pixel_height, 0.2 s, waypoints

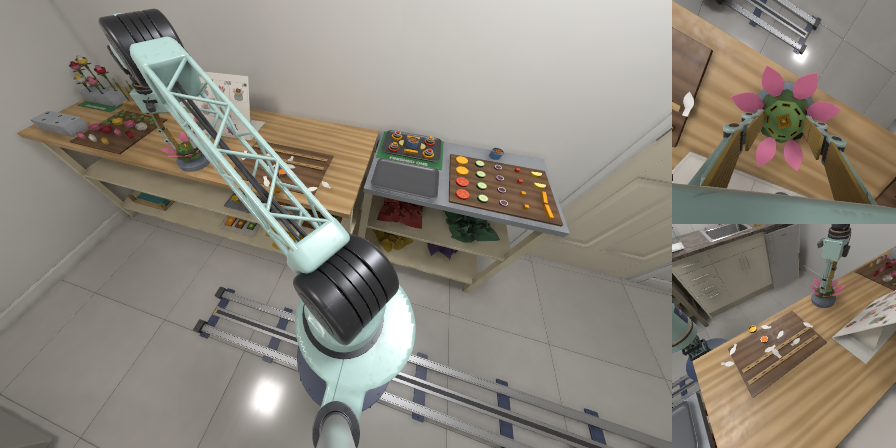R -717 635 924, 0 100 0, -100 0 -7, 77. Base. Camera 745, 0 81 58, 100 0 0

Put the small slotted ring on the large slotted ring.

R183143105500500500510 B499500500
